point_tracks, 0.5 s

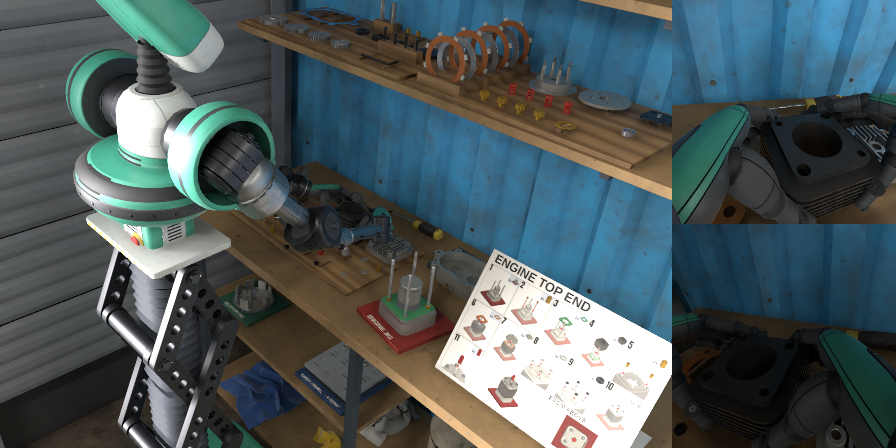R 77 1 1890, -50 28 82, 64 -52 57, 96, tips 15 -15 122, 22 114 120, 4 105 125, -13 103 121, -28 103 103. L 30 -26 1926, 56 83 3, -71 49 -51, 96, tips 15 15 122, 22 -115 120, 4 -104 126, -12 -98 122, -28 -99 105. Base. Camera 1038, 5 -85 -52
0: (384.3, 211.5, 1.792)
1: (348.7, 233.9, 1.857)
2: (373.2, 213.3, 1.923)
3: (0.015, -0.015, 0.122)
4: (0.022, 0.114, 0.120)
5: (0.004, 0.105, 0.125)
6: (-0.013, 0.103, 0.121)
7: (-0.028, 0.103, 0.103)
10: (322.4, 180.9, 1.923)
11: (331.2, 223.9, 1.897)
12: (358.3, 204.9, 1.956)
13: (0.015, 0.015, 0.122)
14: (0.022, -0.115, 0.120)
15: (0.004, -0.104, 0.126)
16: (-0.012, -0.098, 0.122)
17: (-0.028, -0.099, 0.105)
base: (0.000, 0.000, 0.000)

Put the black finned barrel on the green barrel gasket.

0: (383.1, 211.5, 1.792)
1: (347.9, 233.4, 1.859)
2: (372.3, 213.2, 1.923)
3: (0.016, 0.015, 0.125)
4: (0.021, 0.086, 0.127)
5: (0.004, 0.093, 0.126)
6: (-0.013, 0.104, 0.121)
7: (-0.028, 0.103, 0.104)
10: (322.4, 181.8, 1.921)
11: (331.3, 224.7, 1.895)
12: (358.0, 206.1, 1.953)
13: (0.015, -0.019, 0.124)
14: (0.019, -0.083, 0.129)
15: (0.004, -0.088, 0.126)
16: (-0.012, -0.093, 0.123)
17: (-0.028, -0.098, 0.105)
